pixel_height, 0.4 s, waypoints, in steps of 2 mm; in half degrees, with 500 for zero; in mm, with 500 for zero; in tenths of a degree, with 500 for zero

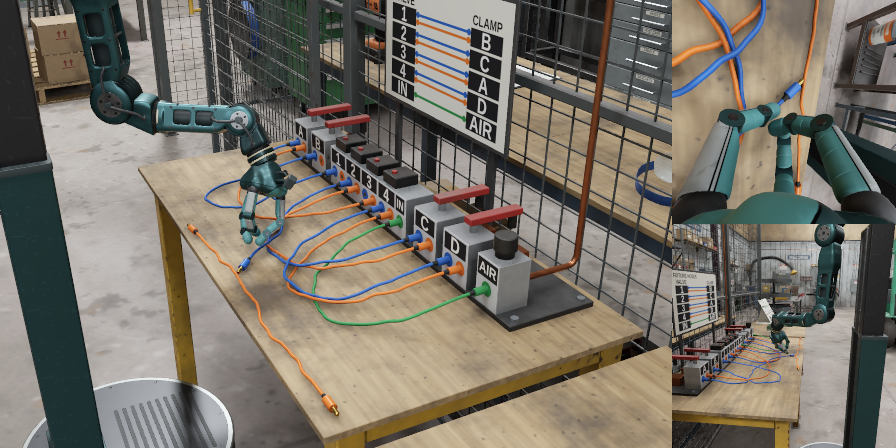R -183 736 1451, -21 84 -50, -96 -27 -5, 9, tips 0 -14 153, -10 -6 134, -12 7 153. Base. Camera 1605, -1 44 90, 100 2 0

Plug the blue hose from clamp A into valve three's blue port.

R248249425499496500501t500499501i500501500m500501500
